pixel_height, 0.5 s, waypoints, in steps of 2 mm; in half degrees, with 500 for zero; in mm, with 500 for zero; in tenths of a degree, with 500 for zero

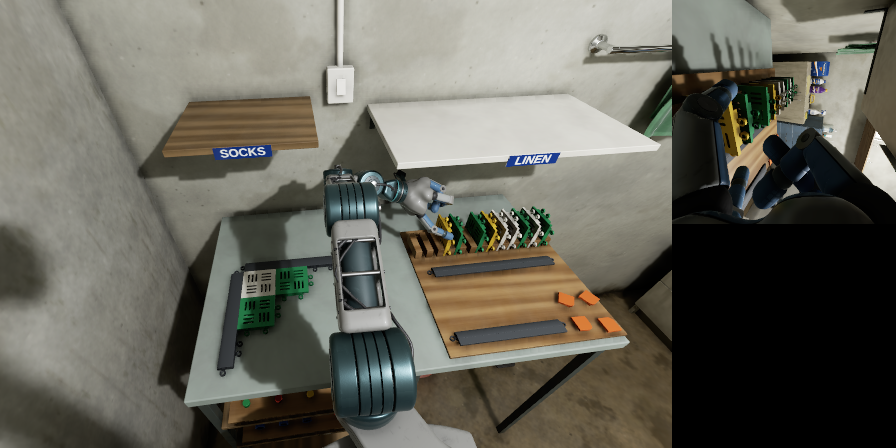R 321 550 682, 93 34 11, 32 -66 -68, 51, tips 0 -87 158, -23 0 96, 0 -16 125, -87 0 158. Base. Camera 1541, 0 67 74, 100 0 0

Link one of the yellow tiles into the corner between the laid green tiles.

R452210484500500500496t500501499i500500502m500497495r501500500 B500500500
